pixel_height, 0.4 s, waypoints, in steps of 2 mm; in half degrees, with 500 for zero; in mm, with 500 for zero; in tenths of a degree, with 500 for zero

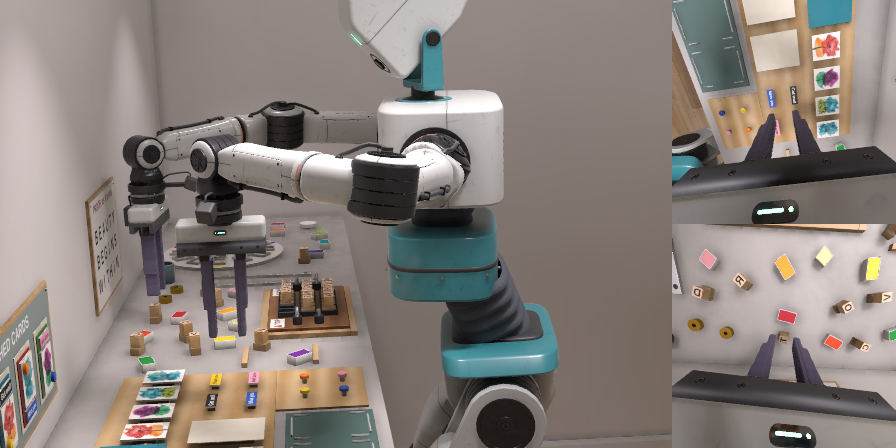R -365 530 1858, 1 100 0, -6 0 -100, 32. L -181 480 1444, 0 100 0, -100 0 -4, 31. Base. Camera 1422, -1 22 98, 100 4 0

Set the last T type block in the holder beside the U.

R153304427501503501500 L227326471 B500500500
